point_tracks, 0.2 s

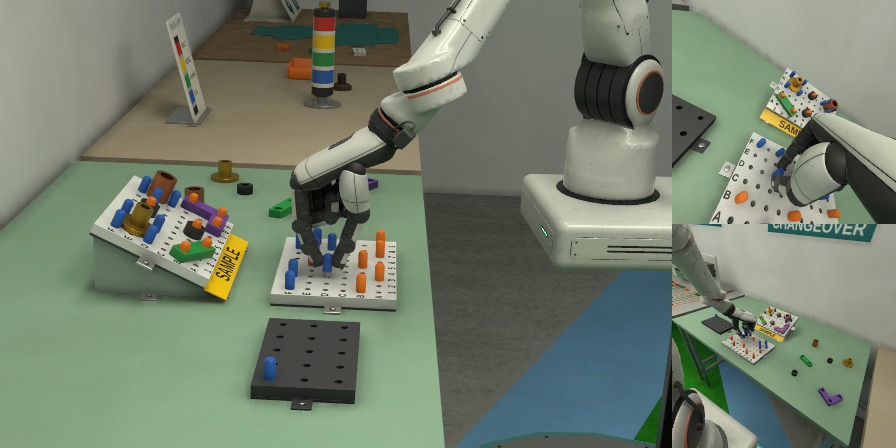R -13 44 1614, -3 95 31, -98 -9 19, 1, tips 21 50 177, 23 80 178, 9 64 89, -14 61 80, -31 59 72. Camera 591, 3 -95 -31
0: (327.9, 173.1, 1.577)
1: (333.1, 254.1, 1.612)
2: (318.8, 252.8, 1.616)
3: (0.021, 0.050, 0.177)
4: (0.023, 0.080, 0.178)
5: (0.009, 0.064, 0.089)
6: (-0.014, 0.061, 0.080)
7: (-0.031, 0.059, 0.072)

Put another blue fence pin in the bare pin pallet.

0: (328.0, 175.0, 1.578)
1: (332.8, 255.9, 1.613)
2: (319.3, 254.6, 1.617)
3: (0.022, 0.058, 0.174)
4: (0.024, 0.073, 0.176)
6: (-0.015, 0.060, 0.080)
7: (-0.030, 0.059, 0.073)
